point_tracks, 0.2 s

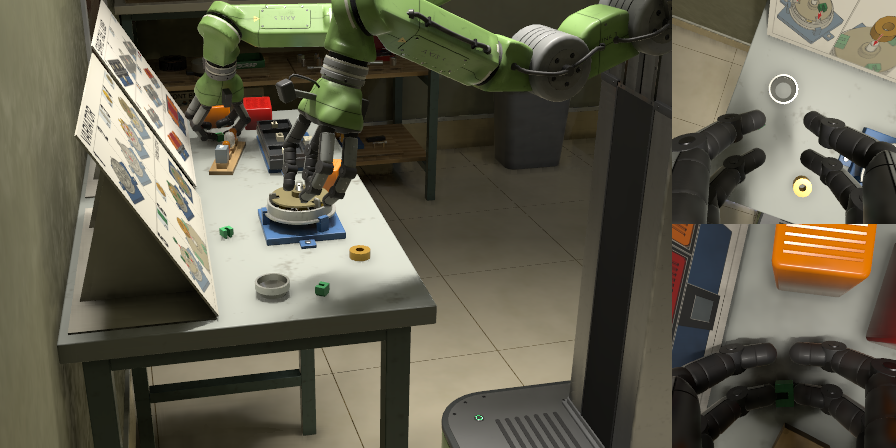R -244 -184 1902, -14 74 66, 90 -18 39, 8, tips 18 -12 130, 18 12 130, -18 14 131, -18 -14 131. L -36 -48 1256, -29 93 23, -50 -35 79, 30, tips 18 23 147, 18 -23 147, -18 -24 147, -18 23 147. Base. Camera 605, -1 -91 -40
0: (218.7, 84.2, 1.822)
1: (209.0, 134.3, 1.896)
2: (222.2, 132.3, 1.907)
3: (0.018, -0.012, 0.130)
4: (0.018, 0.012, 0.130)
5: (-0.018, 0.014, 0.131)
6: (-0.018, -0.014, 0.131)
10: (333.9, 102.4, 1.228)
11: (299.9, 181.8, 1.276)
12: (317.3, 193.6, 1.236)
13: (0.018, 0.023, 0.147)
14: (0.018, -0.023, 0.147)
15: (-0.018, -0.024, 0.147)
16: (-0.018, 0.023, 0.147)
base: (0.000, 0.000, 0.000)

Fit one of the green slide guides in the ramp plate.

0: (218.5, 81.1, 1.820)
1: (208.5, 131.4, 1.894)
2: (222.3, 129.3, 1.905)
3: (0.018, -0.013, 0.131)
4: (0.018, 0.013, 0.130)
5: (-0.018, 0.013, 0.132)
6: (-0.018, -0.013, 0.131)
10: (333.9, 102.3, 1.228)
11: (299.8, 181.7, 1.276)
12: (317.3, 193.5, 1.236)
15: (-0.018, -0.023, 0.147)
